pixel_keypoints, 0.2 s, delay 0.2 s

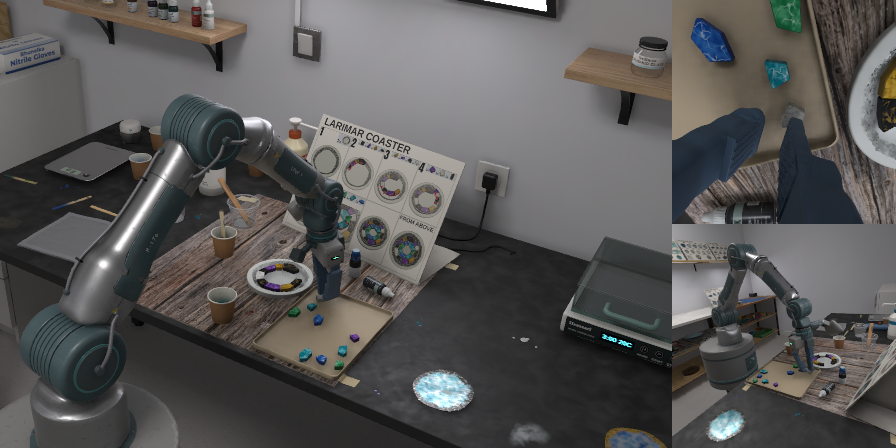R -22 143 1794, 5 82 57, -44 -49 75, 17. Base. Camera 1034, 5 -87 -49

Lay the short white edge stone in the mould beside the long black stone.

R494539492489603503482584500 B500500500
